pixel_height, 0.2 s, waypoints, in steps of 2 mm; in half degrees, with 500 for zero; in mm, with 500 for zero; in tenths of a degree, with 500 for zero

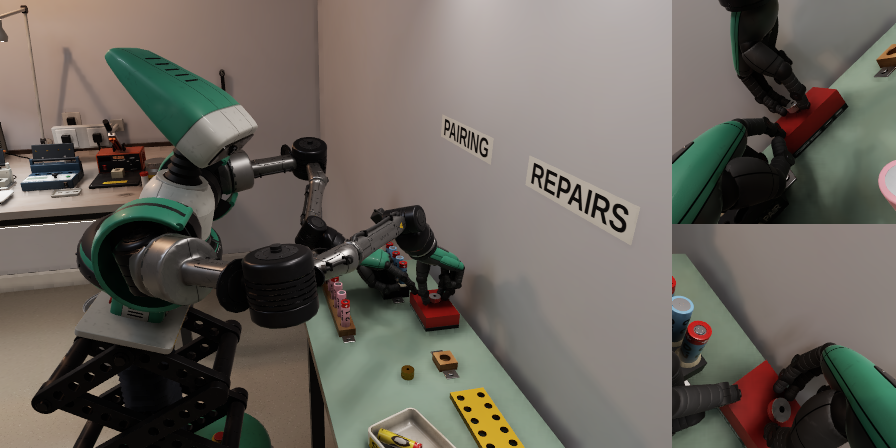R 201 551 921, 0 100 -3, 85 1 53, 30, tips 15 24 125, 23 69 125, 6 69 125, -10 41 63, -21 39 58. L 110 586 978, 39 92 -6, -91 40 12, 0, tips 33 -78 94, 29 -109 121, 5 -40 65, -10 -38 58, -22 -37 54. Base. Camera 1402, 0 39 92, 100 1 0

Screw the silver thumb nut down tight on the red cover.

R434295425501455501499t500500500i500500500m500500500r500500502l500500501 L387297406501500502500t500500500i499510503m500500500r500500500l500500500 B500500500
